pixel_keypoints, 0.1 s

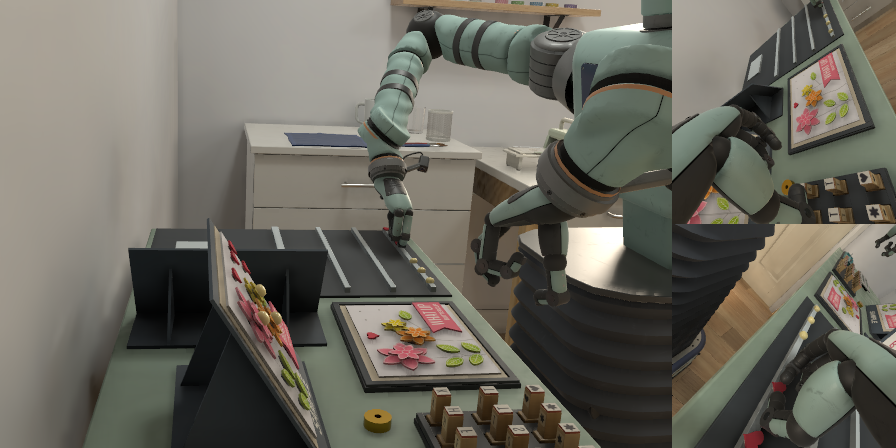R 102 38 1200, -5 96 26, 16 27 -95, 5, tips 15 26 90, 15 50 91, 6 37 57. L 157 64 633, -6 96 26, 61 24 -76, 25, tips 13 -13 91, 13 -65 92, 6 -36 63. Base. Camera 1152, 5 -96 -26

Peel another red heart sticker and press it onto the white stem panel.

R565427500558529498561535502t500501499i500498499m500500500 L692407501699620498654594503t500500500i500500500m500500500 B500500500
